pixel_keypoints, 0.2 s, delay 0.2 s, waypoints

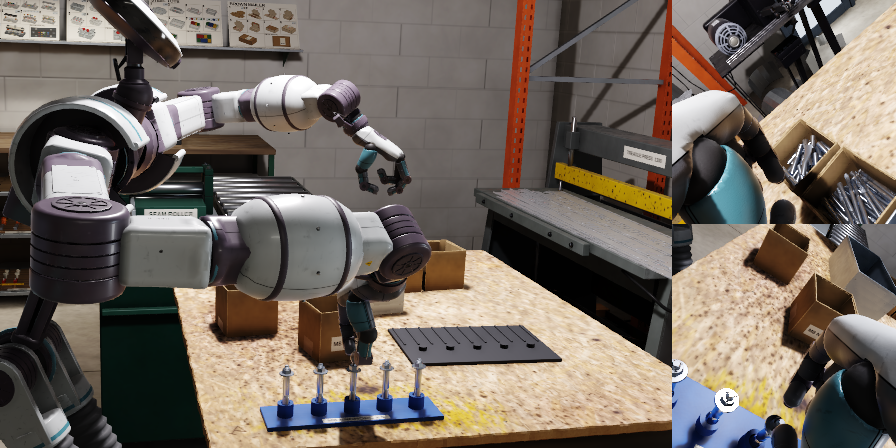R 32 218 1432, -4 98 21, -22 -22 95, 8, tips 24 38 133, 26 78 135, 9 55 93. L 114 -73 2184, -4 98 21, -100 -4 -1, 8, tips 24 -38 133, 26 -79 136, 9 -54 93. Base. Camera 615, 4 -98 -21

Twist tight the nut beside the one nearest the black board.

R554582507552692509548684506t500500500i500501501m500499499 L548382500542454500550455500t500500500m500500500 B500500500
